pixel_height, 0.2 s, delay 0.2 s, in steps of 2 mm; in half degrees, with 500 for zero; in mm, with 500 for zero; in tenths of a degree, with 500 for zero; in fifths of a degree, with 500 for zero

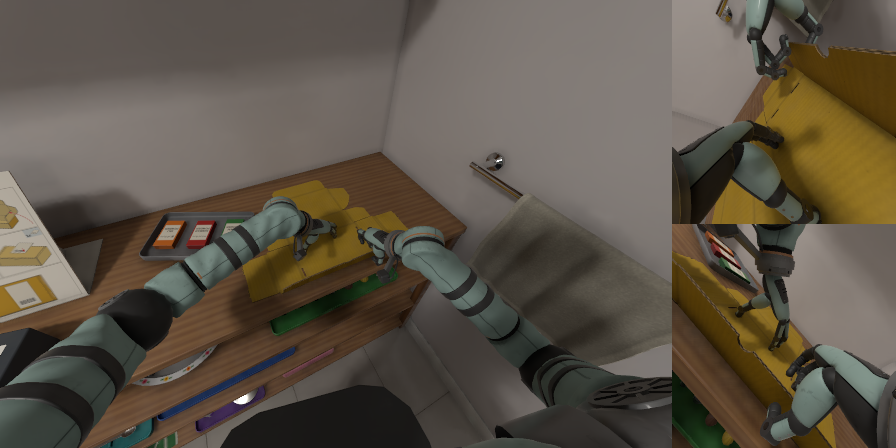R 92 518 380, -11 98 17, -51 -20 84, 26, tips 13 13 90, 13 66 91, 5 37 62. L -37 548 432, -7 99 14, -82 2 -57, 81, tips 13 10 102, 18 -89 104, 3 -90 105. Base. Head -13 43. Camera 1420, 1 74 68, 100 -2 0

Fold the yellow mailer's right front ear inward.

R386244444498491498501t501500500i500500500m500500500 L319243432499499500492t504495501i500500500m500509502 B500500500
